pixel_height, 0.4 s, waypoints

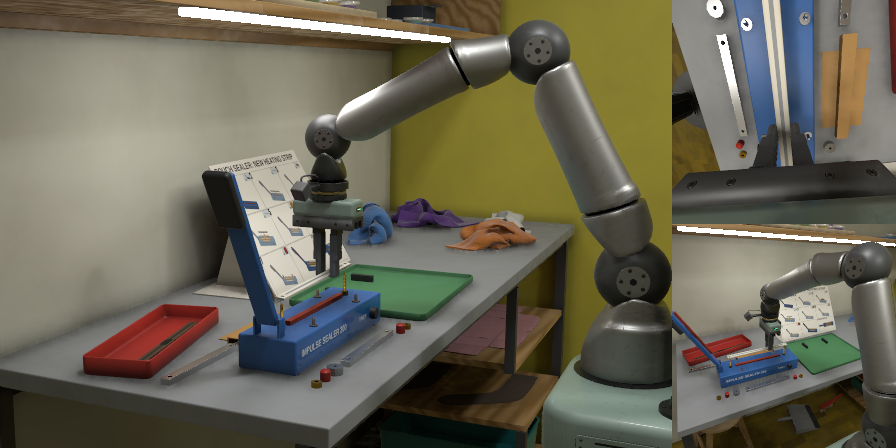R -13 332 1509, 0 100 0, -91 0 41, 15. Camera 452, 0 17 99, 100 -1 0

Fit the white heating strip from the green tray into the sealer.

R327273111500500500485
